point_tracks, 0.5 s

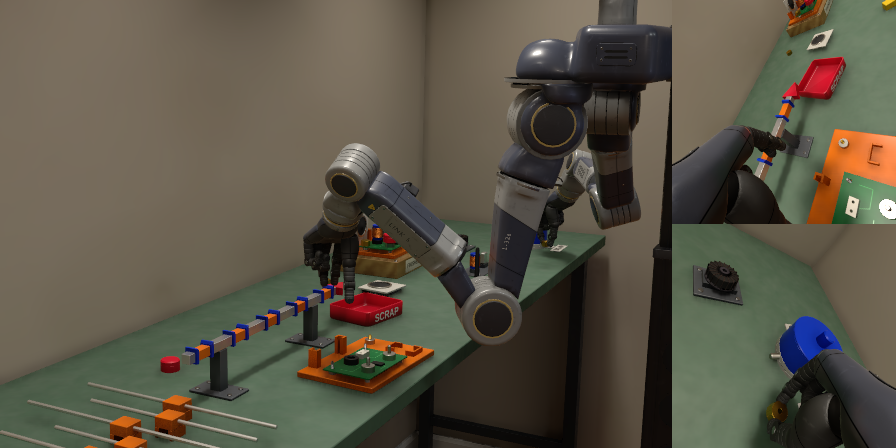R 540 42 2405, -1 98 19, -37 -18 91, 7, tips 15 32 124, 16 62 126, 6 44 64, -10 41 57, -21 40 52. L 5 104 1550, -1 98 19, 29 19 -94, 96, tips 15 11 124, 24 -104 125, 6 -105 125, -10 -40 66, -22 -39 60. Base. Camera 533, 1 -98 -19
0: (548.0, 193.0, 2.383)
1: (548.7, 240.3, 2.393)
2: (542.7, 238.3, 2.417)
3: (0.015, 0.032, 0.124)
4: (0.016, 0.062, 0.126)
5: (0.006, 0.044, 0.064)
6: (-0.010, 0.041, 0.057)
7: (-0.021, 0.040, 0.052)
10: (338.6, 214.6, 1.527)
11: (348.5, 295.1, 1.495)
12: (328.0, 277.6, 1.604)
13: (0.015, 0.011, 0.124)
14: (0.024, -0.104, 0.125)
15: (0.006, -0.105, 0.125)
16: (-0.010, -0.040, 0.066)
17: (-0.022, -0.039, 0.060)
base: (0.000, 0.000, 0.000)

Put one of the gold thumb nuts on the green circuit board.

0: (545.1, 192.7, 2.362)
1: (545.2, 240.2, 2.375)
2: (540.3, 238.7, 2.393)
3: (0.017, 0.046, 0.120)
4: (0.018, 0.047, 0.121)
5: (0.006, 0.045, 0.062)
6: (-0.010, 0.042, 0.056)
7: (-0.021, 0.041, 0.051)
10: (338.6, 214.6, 1.527)
11: (348.5, 295.1, 1.496)
12: (328.1, 277.5, 1.604)
13: (0.015, 0.012, 0.124)
15: (0.006, -0.104, 0.125)
